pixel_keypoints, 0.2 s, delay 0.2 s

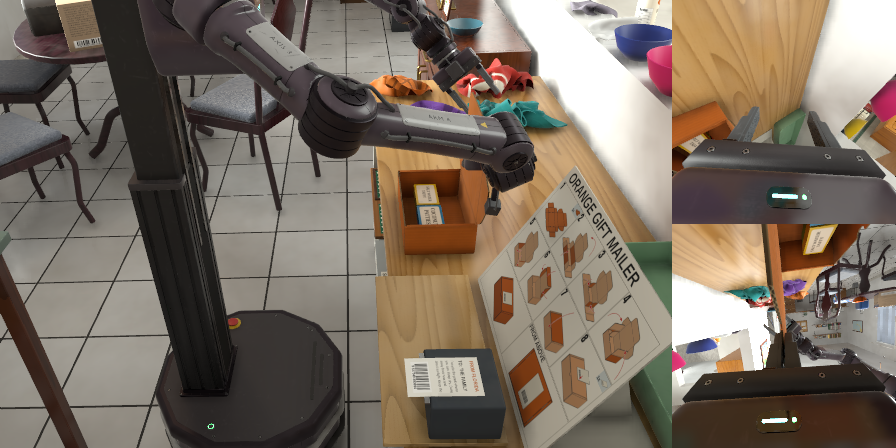R 294 -154 1219, 3 -29 96, -100 0 3, 2. L 353 -299 1484, 63 77 3, 71 -57 -41, 70. Base. Camera 1560, -4 -82 -57

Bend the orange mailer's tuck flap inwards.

R650403502647384500639387502 L613257500 B500500500
